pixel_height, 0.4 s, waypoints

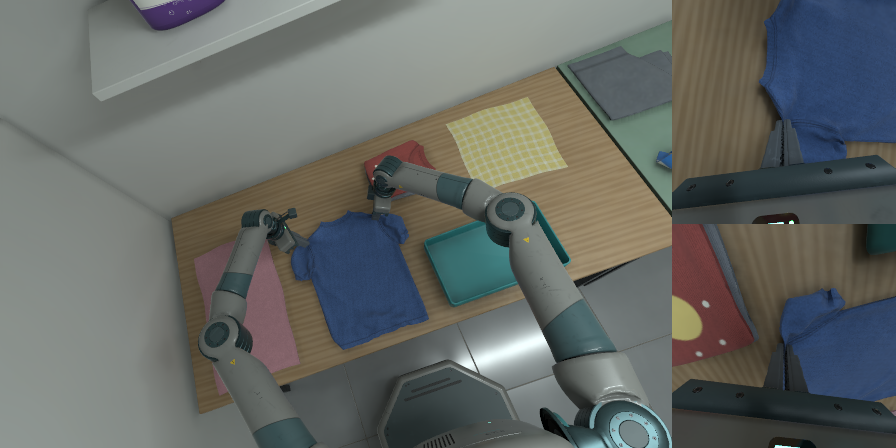R -103 1173 497, -25 97 -8, -8 -10 -99, 4. L -351 1174 418, 25 96 7, 52 -7 -85, 2. Base. Camera 1207, -19 91 37, 98 20 0

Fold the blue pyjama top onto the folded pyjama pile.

R374213021502495501502 L303240020501500501498 B500500500
